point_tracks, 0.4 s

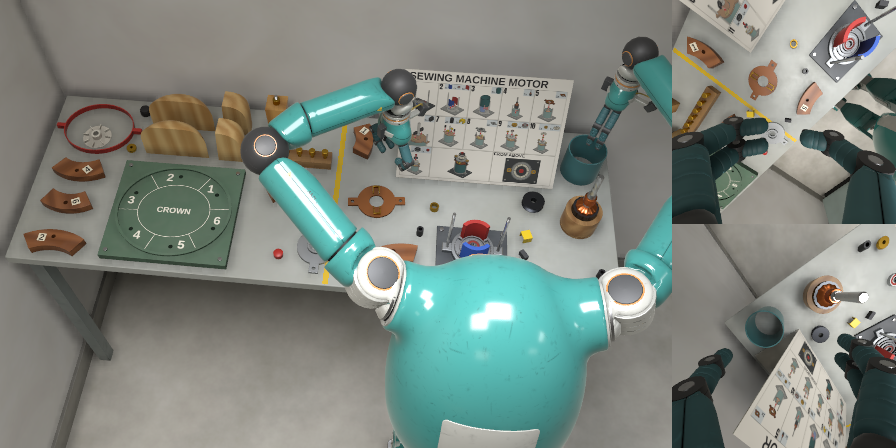R 649 -239 1789, 1 52 85, -59 69 -42, 116, tips 0 -67 146, 12 66 146, -12 66 147. L 128 -153 1694, 1 51 86, 52 73 -44, 30, tips 0 24 130, 12 -23 130, -12 -23 130. Base. Camera 1668, -1 -53 -85
0: (622.2, 89.3, 1.687)
1: (618.3, 105.5, 1.818)
2: (593.8, 141.6, 1.761)
3: (0.000, -0.067, 0.146)
4: (0.012, 0.066, 0.146)
5: (-0.012, 0.066, 0.147)
10: (394.5, 122.2, 1.592)
11: (397.5, 163.2, 1.683)
12: (385.2, 147.9, 1.706)
13: (0.000, 0.024, 0.130)
14: (0.012, -0.023, 0.130)
15: (-0.012, -0.023, 0.130)
base: (0.000, 0.000, 0.000)

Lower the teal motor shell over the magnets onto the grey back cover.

0: (622.0, 89.2, 1.689)
1: (618.2, 105.5, 1.820)
2: (593.7, 141.5, 1.763)
4: (0.012, 0.067, 0.147)
10: (394.7, 121.4, 1.594)
11: (397.6, 162.8, 1.685)
12: (385.3, 147.6, 1.707)
base: (0.017, -0.002, -0.004)
